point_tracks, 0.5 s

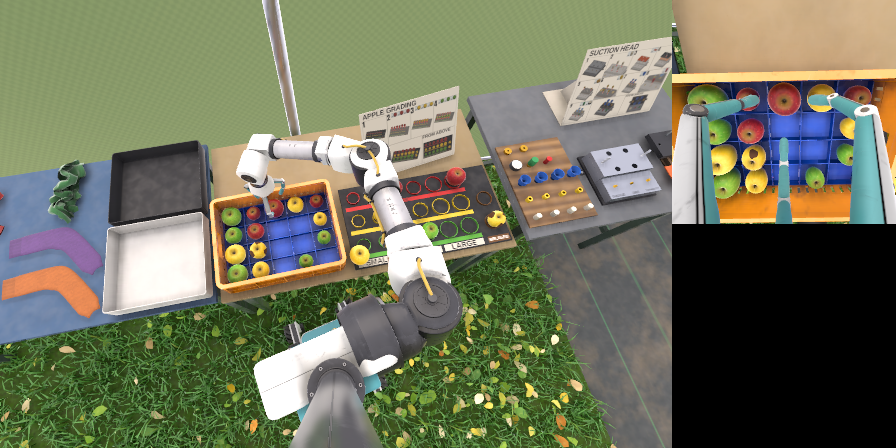R -248 -87 1222, -2 26 97, 94 32 -7, 85, tips 0 -49 199, 42 24 199, -42 24 200. Base. Camera 1253, 0 -36 -93
0: (262.9, 188.3, 1.107)
1: (256.2, 195.4, 1.226)
2: (282.1, 204.3, 1.219)
3: (0.000, -0.049, 0.199)
4: (0.042, 0.024, 0.199)
5: (-0.042, 0.024, 0.200)
base: (0.000, 0.000, 0.000)

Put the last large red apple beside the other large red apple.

0: (266.2, 193.0, 1.156)
1: (259.3, 199.4, 1.275)
2: (284.4, 208.0, 1.268)
3: (0.000, -0.050, 0.199)
4: (0.043, 0.024, 0.199)
5: (-0.043, 0.025, 0.200)
